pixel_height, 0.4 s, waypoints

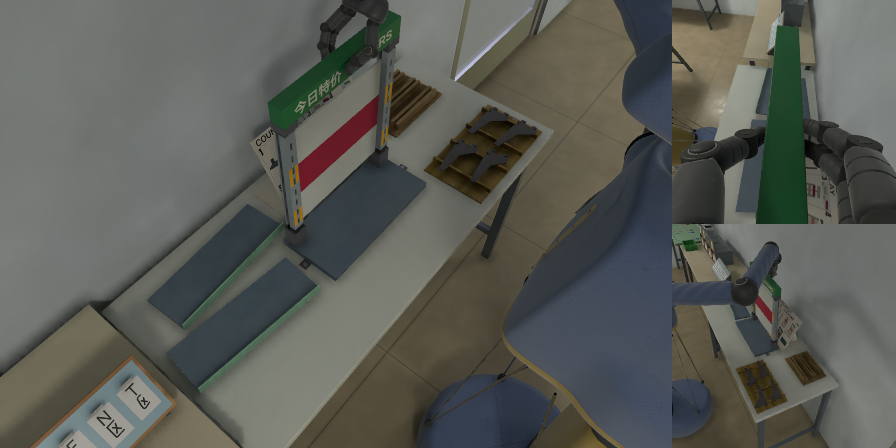R 4 862 1086, -44 77 -47, -76 -3 65, 39, tips 0 -31 176, 15 30 178, -15 30 178. Base. Camera 1399, -1 81 58, 100 1 0

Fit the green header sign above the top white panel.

R339064523500500500485t500525491i500480494m500482494 B500500500
